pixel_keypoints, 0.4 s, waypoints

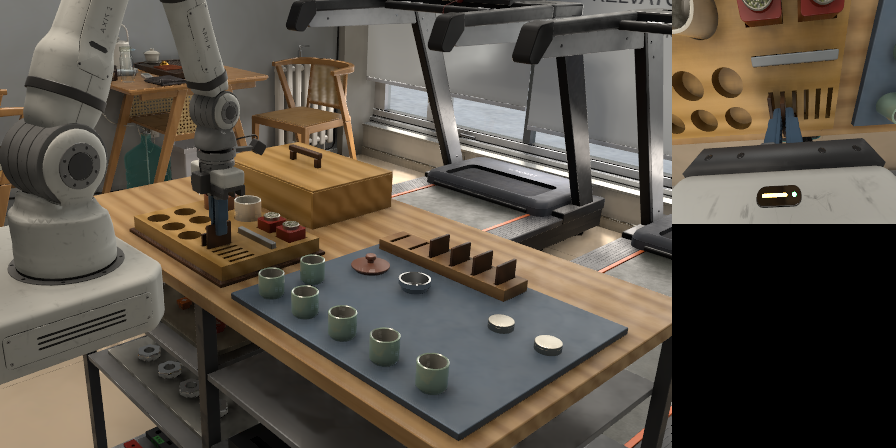R -219 6 1333, -3 93 35, 66 28 -69, 5. Base. Camera 554, 2 -94 -35

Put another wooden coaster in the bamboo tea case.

R381420502380509501386513504
